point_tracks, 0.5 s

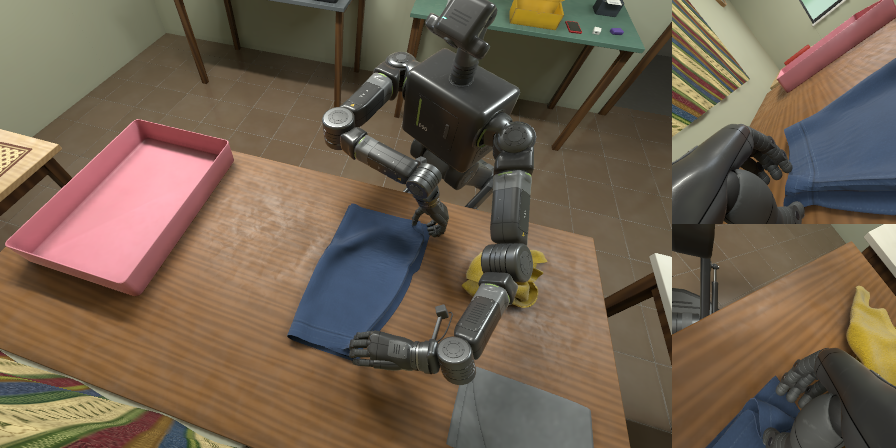R 275 0 1023, -28 54 80, 96 19 20, 36, tips 15 21 124, 21 72 126, 4 72 125, -13 72 122, -28 75 109. L 72 301 793, -43 40 81, 88 40 27, 32, tips 15 -23 124, 21 -70 125, 4 -70 125, -13 -71 121, -27 -72 110. Base. Camera 870, 2 -57 -82
0: (442.3, 200.6, 0.927)
1: (413.8, 221.4, 1.017)
2: (429.8, 224.7, 1.028)
3: (0.015, 0.021, 0.124)
4: (0.021, 0.072, 0.126)
5: (0.004, 0.072, 0.125)
6: (-0.013, 0.072, 0.122)
7: (-0.028, 0.075, 0.109)
10: (392.4, 340.3, 0.696)
11: (373.4, 348.6, 0.800)
12: (355.3, 342.3, 0.786)
13: (0.015, -0.023, 0.124)
14: (0.021, -0.070, 0.125)
15: (0.004, -0.070, 0.125)
16: (-0.013, -0.071, 0.121)
17: (-0.027, -0.072, 0.110)
base: (0.000, 0.000, 0.000)

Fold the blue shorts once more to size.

0: (452.8, 198.8, 0.931)
1: (429.0, 221.2, 1.028)
2: (446.1, 223.4, 1.031)
5: (0.004, 0.073, 0.125)
6: (-0.013, 0.073, 0.122)
7: (-0.027, 0.075, 0.109)
10: (393.5, 335.6, 0.680)
11: (379.1, 344.6, 0.787)
12: (359.4, 342.2, 0.773)
15: (0.004, -0.071, 0.125)
16: (-0.012, -0.070, 0.121)
